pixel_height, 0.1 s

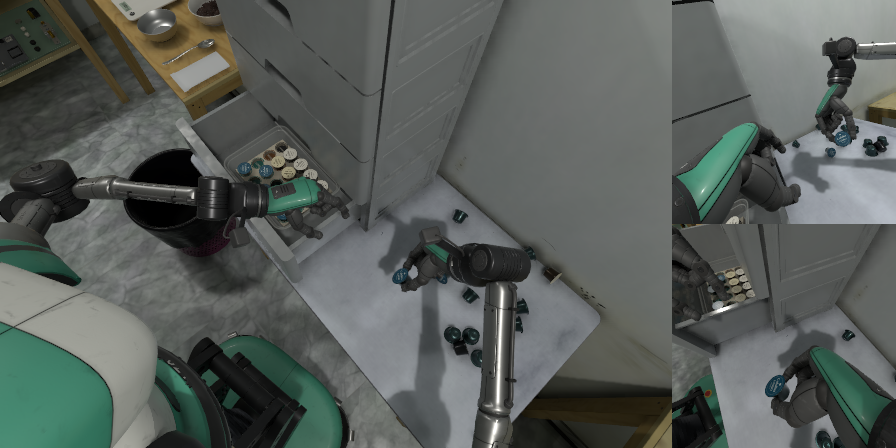R 118 699 215, -50 80 -31, 9 41 91, 12, tips 15 28 124, 16 66 125, 6 45 63, -10 42 56, -22 41 51. L -28 644 310, 54 82 -16, -78 42 -46, 32, tips 15 -14 124, 15 -79 125, 6 -44 74, -10 -40 66, -21 -39 60. Base. Camera 850, -2 90 43, 100 3 0

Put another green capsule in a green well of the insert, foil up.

R390269162499488511488t501511497i501489497m500500500r500500501l500500500 L337232210506517498499t500500500i500500500m500500499r500500500l500500500 B500500500
